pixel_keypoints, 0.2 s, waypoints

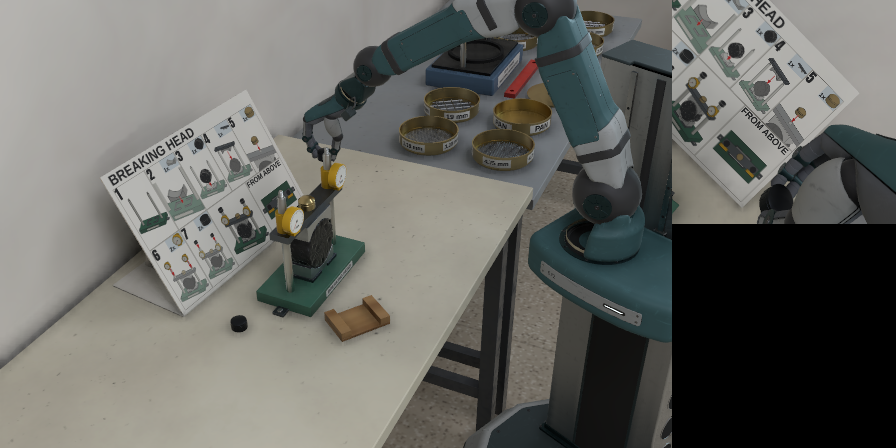R -25 -147 1730, 5 83 56, -86 -26 45, 22, tips 15 27 124, 21 64 126, 4 65 125. Base. Camera 1013, -5 -83 -56

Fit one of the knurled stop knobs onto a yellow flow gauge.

R482299467492383469479379465t501514497i500491498m500496498 B500500500
